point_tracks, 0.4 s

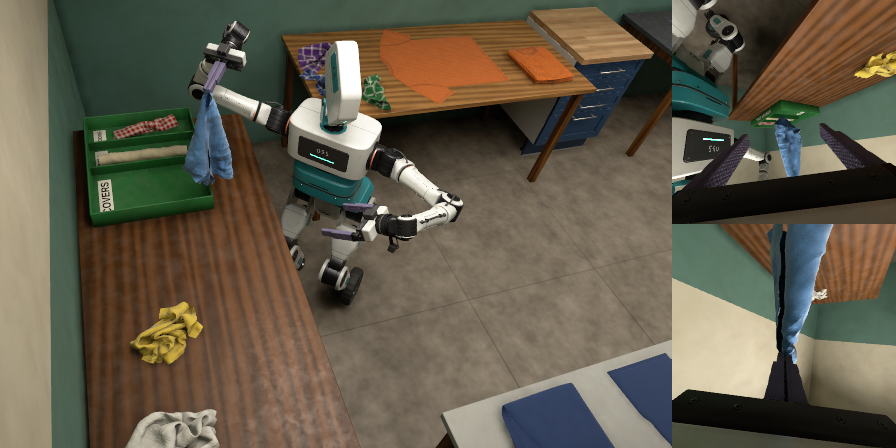R -407 -430 1688, -29 85 -44, 96 28 -9, 1. L 2 -15 1741, -81 -9 57, -50 60 -62, 128. Base. Camera 1606, 12 -66 -74
0: (221.7, 60.9, 1.740)
1: (204.1, 87.0, 1.689)
2: (210.3, 88.7, 1.687)
10: (366.6, 221.7, 1.673)
11: (324.0, 232.3, 1.695)
12: (346.6, 205.3, 1.787)
base: (0.000, 0.000, 0.000)

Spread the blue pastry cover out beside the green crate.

0: (221.8, 60.9, 1.740)
1: (204.4, 87.0, 1.688)
2: (210.2, 88.6, 1.687)
10: (366.9, 221.7, 1.673)
11: (324.3, 232.3, 1.696)
12: (347.0, 205.4, 1.788)
base: (-0.010, -0.001, 0.253)
